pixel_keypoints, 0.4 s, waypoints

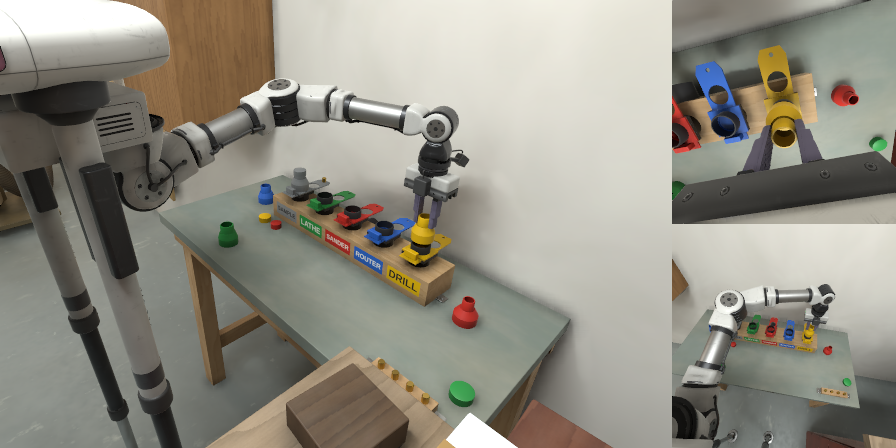R 207 -10 953, -3 87 49, 70 37 -61, 30. Base. Camera 640, 3 -87 -49

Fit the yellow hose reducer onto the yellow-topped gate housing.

R593436513579500509593510516 B500500500
